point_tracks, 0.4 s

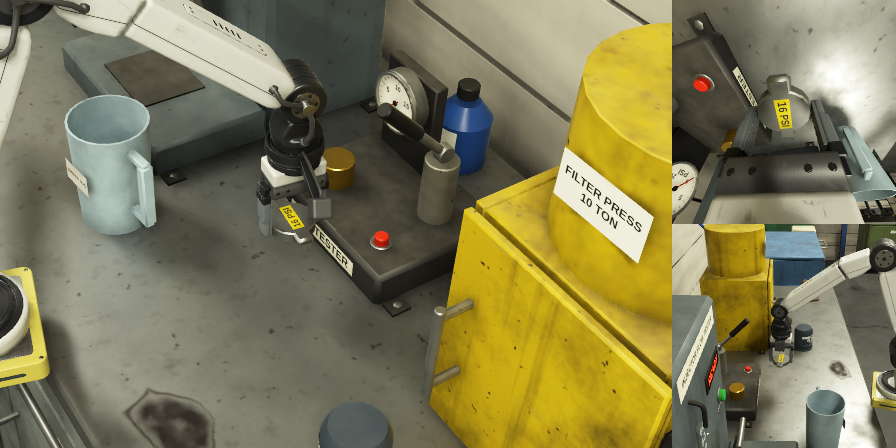R -55 -8 1337, -6 74 67, -89 26 -37, 59. Camera 1030, 6 -74 -67
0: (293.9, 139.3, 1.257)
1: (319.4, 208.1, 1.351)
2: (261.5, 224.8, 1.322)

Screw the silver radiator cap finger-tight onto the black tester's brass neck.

0: (327.0, 75.5, 1.322)
1: (346.8, 149.5, 1.410)
2: (296.6, 155.0, 1.395)
